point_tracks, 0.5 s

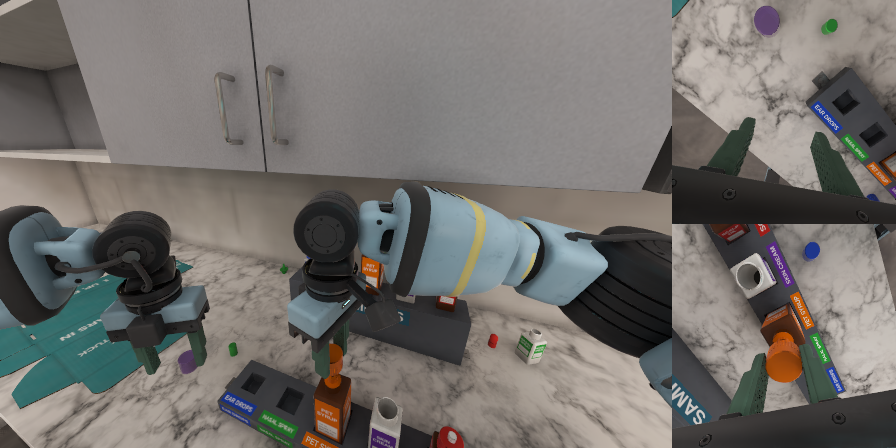R -6 195 331, 1 94 34, -59 28 -76, 33. L -256 219 361, 0 94 35, 98 -7 19, 59. Base. Camera 472, 0 -94 -34
0: (329.6, 286.5, 0.290)
1: (340.9, 342.7, 0.351)
2: (319.2, 368.8, 0.311)
10: (155.5, 297.6, 0.319)
11: (202.8, 354.4, 0.368)
12: (148.3, 363.2, 0.353)
base: (0.000, 0.000, 0.000)

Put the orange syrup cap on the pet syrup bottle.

0: (331.0, 309.8, 0.302)
1: (340.9, 361.4, 0.361)
2: (321.9, 386.4, 0.324)
10: (155.7, 297.6, 0.319)
11: (202.9, 354.4, 0.368)
12: (148.4, 363.2, 0.353)
